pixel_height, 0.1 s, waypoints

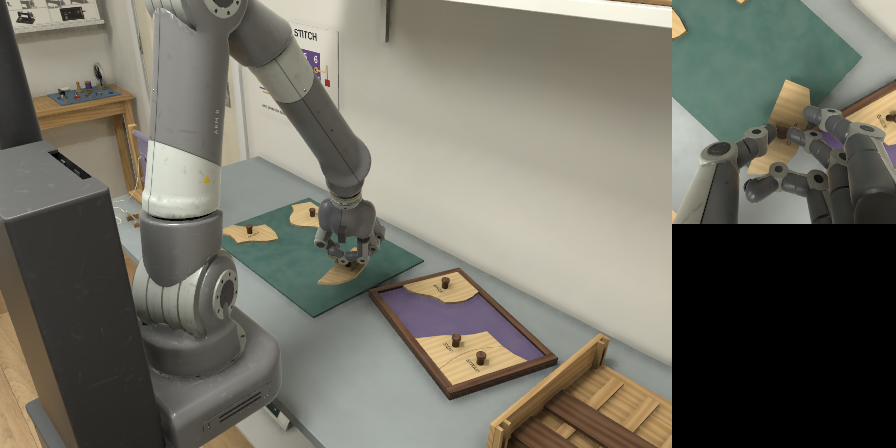R 21 636 1028, 4 94 35, 98 3 -18, 11, tips 0 -21 177, 30 33 178, 0 13 174, -30 -25 119. Camera 733, -1 48 88, 100 1 0

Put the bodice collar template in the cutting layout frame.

R374261098499545499489t500513495i500500500m500487494r500500499
